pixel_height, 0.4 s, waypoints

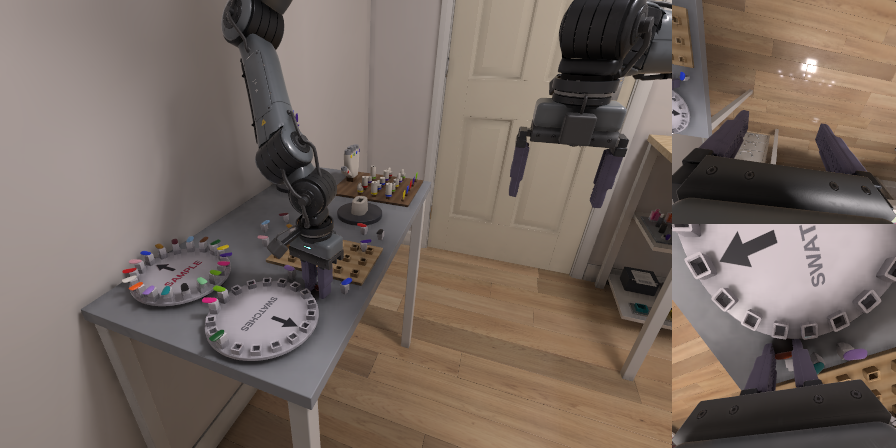R -45 461 597, 0 100 0, -82 0 57, 25. L 308 212 488, 0 100 0, 92 0 -40, 94. Base. Camera 477, -1 47 88, 100 2 0

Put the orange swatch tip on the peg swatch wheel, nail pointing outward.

R312264066500513500475 L554190264 B500500500
